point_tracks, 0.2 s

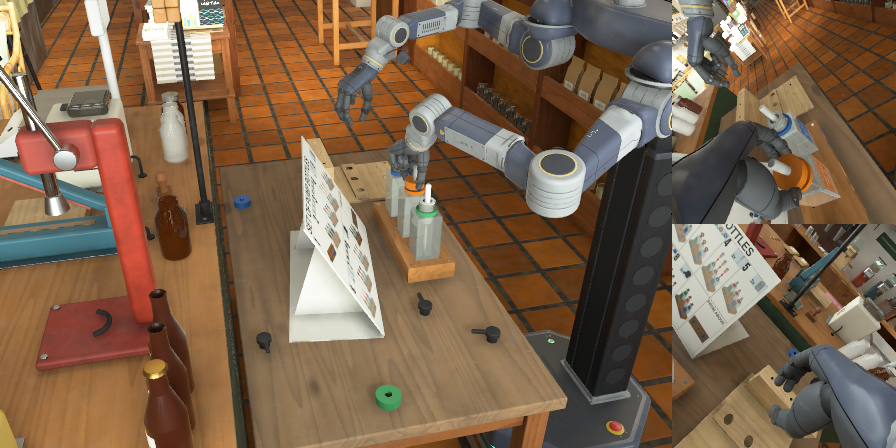R 51 -278 1676, 1 85 52, -89 25 -38, 23, tips 15 28 124, 24 66 125, 7 66 125, -10 40 66, -21 39 59. L 181 -102 1489, 5 85 53, 31 49 -82, 37, tips 16 -20 124, 24 -74 126, 6 -72 125, -10 -43 56, -22 -41 51. Base. Camera 861, -2 -85 -52
0: (354.6, 72.3, 1.613)
1: (361.7, 115.4, 1.684)
2: (347.2, 118.5, 1.667)
3: (0.015, 0.028, 0.124)
4: (0.024, 0.066, 0.125)
5: (0.007, 0.066, 0.125)
6: (-0.010, 0.040, 0.066)
7: (-0.021, 0.039, 0.059)
10: (413.4, 131.6, 1.426)
11: (417.9, 184.5, 1.466)
12: (407.9, 173.9, 1.513)
13: (0.016, -0.020, 0.124)
14: (0.024, -0.074, 0.126)
15: (0.006, -0.072, 0.125)
16: (-0.010, -0.043, 0.056)
17: (-0.022, -0.041, 0.051)
base: (0.000, 0.000, 0.000)

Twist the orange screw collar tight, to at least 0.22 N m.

0: (354.5, 72.5, 1.613)
1: (361.6, 115.6, 1.684)
2: (347.1, 118.7, 1.668)
4: (0.024, 0.065, 0.125)
6: (-0.010, 0.040, 0.065)
7: (-0.021, 0.039, 0.060)
10: (413.4, 131.5, 1.426)
11: (416.5, 183.1, 1.472)
12: (409.1, 175.1, 1.507)
13: (0.015, -0.026, 0.123)
14: (0.023, -0.070, 0.125)
15: (0.006, -0.069, 0.124)
17: (-0.021, -0.041, 0.051)
